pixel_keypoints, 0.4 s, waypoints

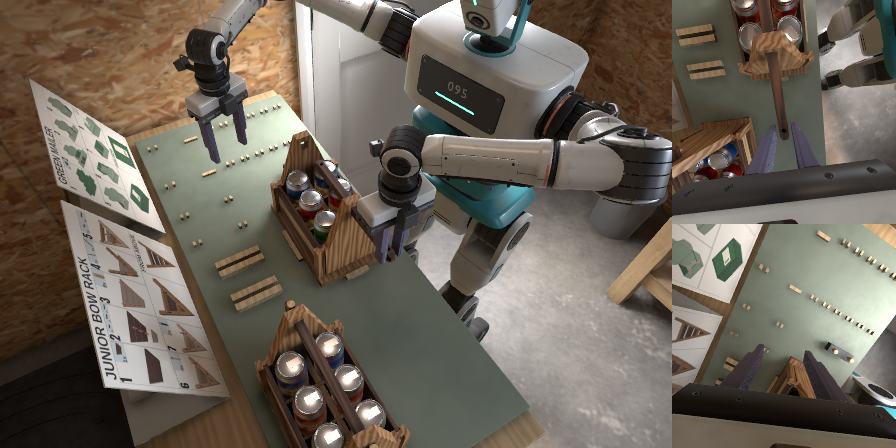R -253 -179 1117, -1 62 78, 65 -59 48, 73. L 101 54 906, 0 62 78, 87 -39 31, 27. Base. Camera 967, 0 -62 -78

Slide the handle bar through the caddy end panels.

R383323500377401500407370500 L558480500555537495547544504 B500500500
